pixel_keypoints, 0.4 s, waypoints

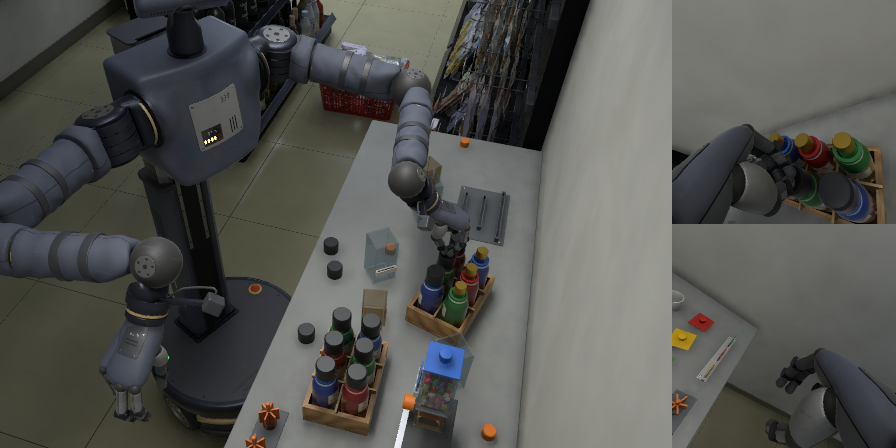R -283 266 913, -1 72 70, -37 65 -67, 38, tips 15 20 125, 23 74 125, 6 74 125, -10 40 66, -22 39 60. L 244 58 1304, 0 73 69, -99 7 -8, 0, tips 16 -43 121, 22 -52 123, 6 -53 122, -10 -40 59, -21 -39 53. Base. Camera 1927, 2 -71 -70

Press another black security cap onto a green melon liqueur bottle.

R301692499329737498308780501t500500500i500500500m500500500r500500500l500500500 L618480501604539503616538503t500503502i501496502m500497502r499498499l500498499 B500500500
